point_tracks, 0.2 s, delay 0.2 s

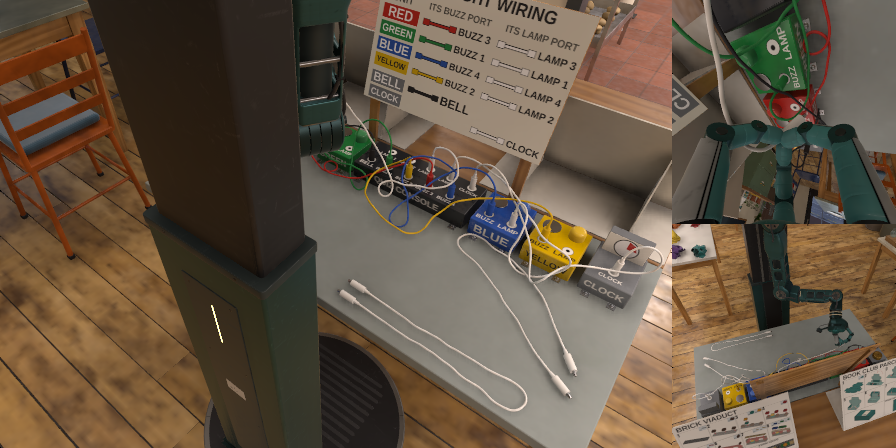R -40 -277 1179, 5 27 96, -99 11 3, 1, tips 0 -10 138, 4 3 135, -9 5 138. Base. Camera 781, 1 -71 -70
0: (313.3, 78.4, 1.064)
1: (322.4, 106.0, 1.179)
2: (313.9, 107.0, 1.180)
3: (0.000, -0.010, 0.138)
4: (0.004, 0.003, 0.135)
5: (-0.009, 0.005, 0.138)
base: (0.000, 0.000, 0.000)

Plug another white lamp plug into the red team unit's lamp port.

0: (307.1, 71.6, 1.088)
1: (319.2, 91.6, 1.205)
2: (310.9, 94.4, 1.207)
3: (0.000, 0.005, 0.126)
4: (-0.010, -0.005, 0.122)
5: (0.010, -0.006, 0.120)
